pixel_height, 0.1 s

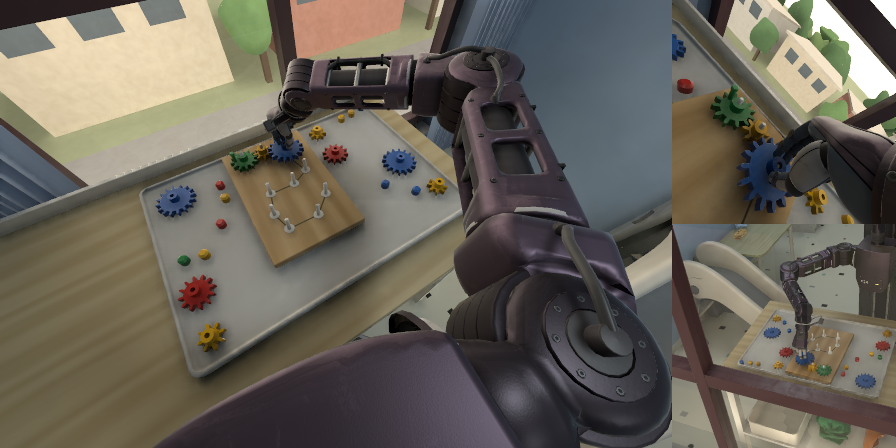R -126 418 484, 0 100 0, -65 0 76, 15, tips 11 23 104, 20 51 105, 5 51 106, -9 36 47, -18 35 43. Base. Camera 489, 0 86 52, 100 0 0

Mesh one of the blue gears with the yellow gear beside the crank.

R284145060500500500485t500511497i499495499m500494498r500500500l500500500 B500500500
